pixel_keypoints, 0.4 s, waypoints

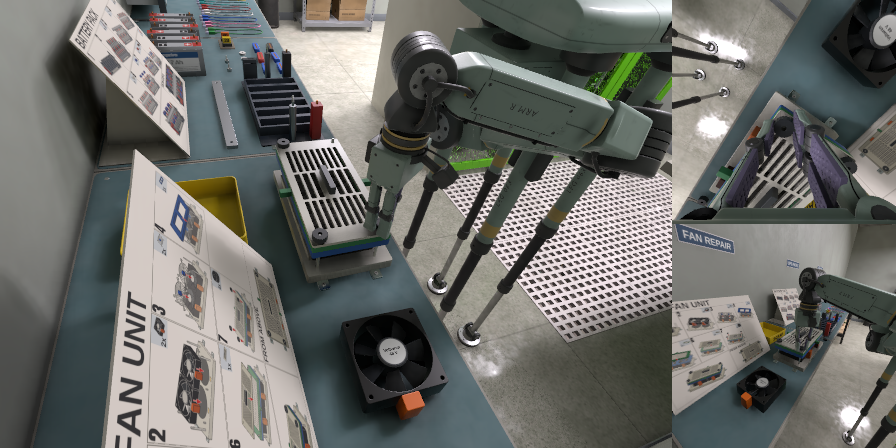R 79 -9 591, -9 71 70, -60 52 -61, 23. Base. Camera 513, 9 -71 -70

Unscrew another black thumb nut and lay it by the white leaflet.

R561401497546479498545503497 B500500500
